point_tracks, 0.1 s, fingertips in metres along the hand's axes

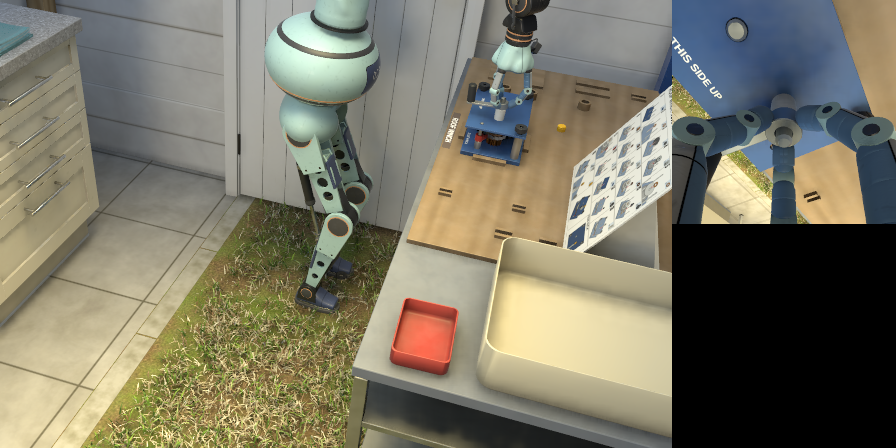R 403 -296 1763, -8 80 59, 24 59 -77, 22, tips 0 -18 146, 16 9 146, -18 10 146. Base. Camera 1755, 8 -80 -59
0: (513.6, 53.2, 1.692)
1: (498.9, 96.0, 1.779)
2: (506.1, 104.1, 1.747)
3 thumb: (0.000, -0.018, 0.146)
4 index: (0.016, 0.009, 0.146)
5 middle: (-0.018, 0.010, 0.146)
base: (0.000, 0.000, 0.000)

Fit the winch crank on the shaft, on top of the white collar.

0: (513.7, 53.2, 1.692)
1: (498.4, 95.4, 1.781)
2: (506.6, 104.6, 1.745)
3 thumb: (0.000, -0.022, 0.146)
4 index: (0.019, 0.011, 0.146)
5 middle: (-0.021, 0.012, 0.146)
